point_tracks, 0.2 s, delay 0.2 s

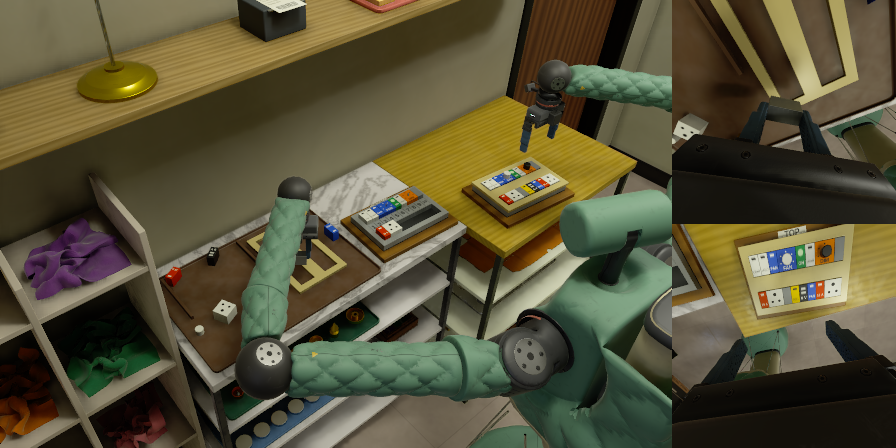R 594 -245 1813, 0 75 66, 81 -39 44, 110. L -103 80 1681, 0 75 66, 100 1 -1, 44. Base. Camera 2130, 0 -75 -67
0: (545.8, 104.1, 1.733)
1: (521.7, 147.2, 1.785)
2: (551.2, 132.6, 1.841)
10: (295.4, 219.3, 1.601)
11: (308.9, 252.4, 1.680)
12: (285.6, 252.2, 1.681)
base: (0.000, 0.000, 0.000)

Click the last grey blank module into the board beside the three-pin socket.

0: (546.1, 104.1, 1.733)
1: (521.9, 147.2, 1.784)
2: (551.5, 132.6, 1.841)
10: (334.4, 203.0, 1.649)
11: (343.6, 238.0, 1.722)
12: (325.6, 233.7, 1.736)
